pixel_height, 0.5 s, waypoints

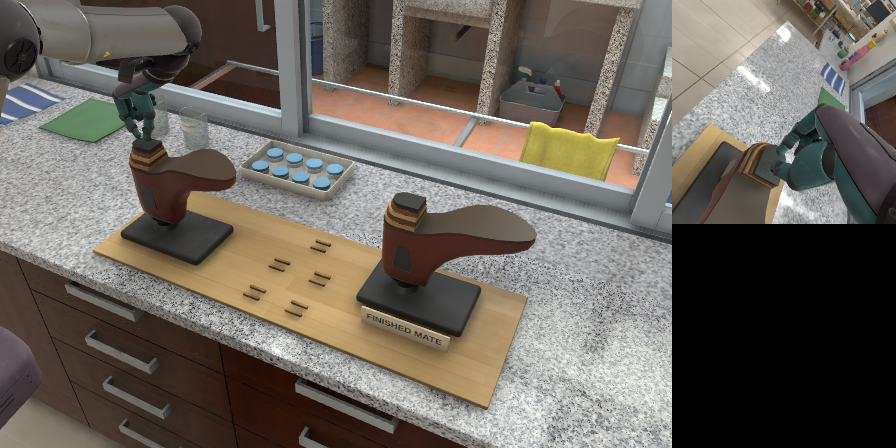R -366 544 987, 0 100 0, -90 0 44, 0, tips 15 36 124, 16 57 125, 6 43 74, -10 40 65, -21 39 59. Base. Camera 785, 0 61 79, 100 0 0

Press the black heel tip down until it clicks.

R142137231500500500503t500498501i499503501m500500501r500500501l500500501 B500500500
